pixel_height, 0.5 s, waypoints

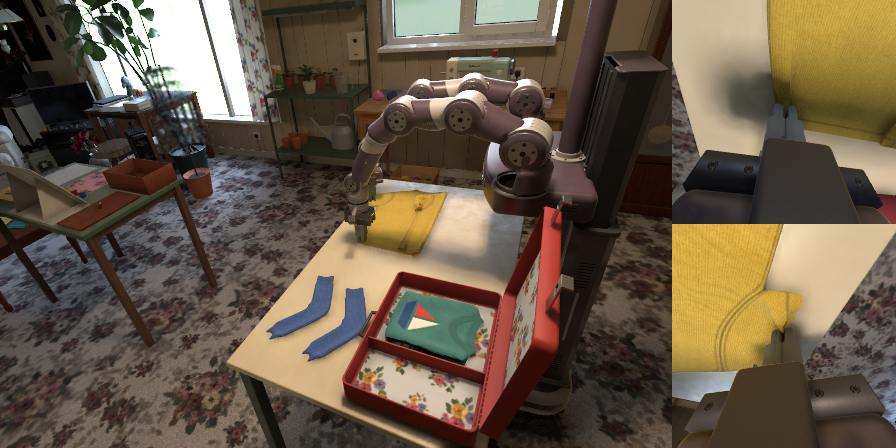R 64 756 1354, 0 100 0, -99 1 -11, 4. L 6 756 1071, 1 100 -1, 89 -1 -47, 5. Base. Camera 770, -6 54 84, 99 11 0

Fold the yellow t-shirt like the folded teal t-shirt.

R371197012500500499497 L361238011501500500497 B500500500
